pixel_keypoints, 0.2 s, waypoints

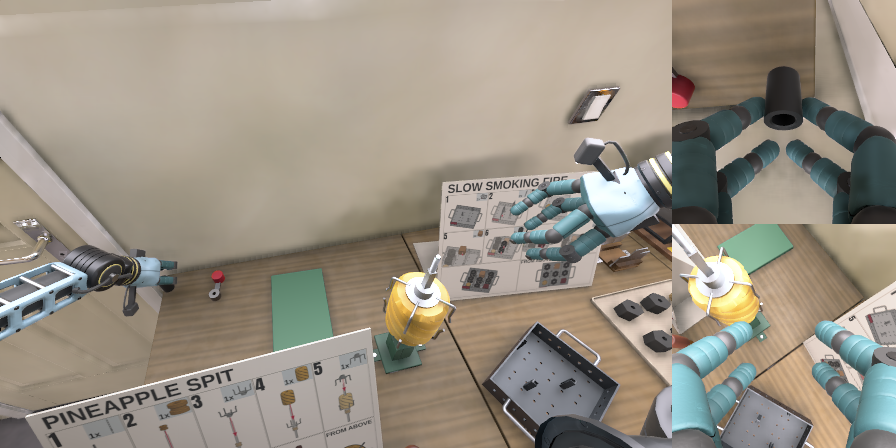R 290 9 428, -54 39 75, 39 -67 63, 45, tips 19 -31 131, 19 31 131, -19 31 131, -19 -31 131. L -440 130 724, -3 23 97, -100 5 -4, 22, tips 18 18 131, 19 -19 131, -19 -11 128, -19 10 129. Base. Head -13 47. Camera 688, 0 -68 -73

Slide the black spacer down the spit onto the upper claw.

R794452500t500500501i500500500m500500500r500500500 L300567484327573487337572486t500493498i500511497m500501500r500498499 B500500500
